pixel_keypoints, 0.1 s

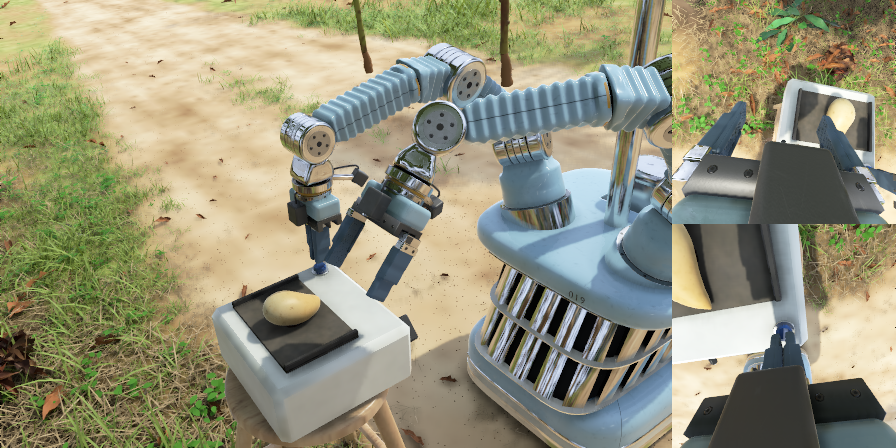R -29 53 1080, 7 87 49, -54 -38 75, 6. L 28 68 817, -49 87 9, -54 -38 75, 94. Camera 1192, -10 -86 -51

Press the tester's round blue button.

R480418485495519474477500498 L562457500497545500544600500
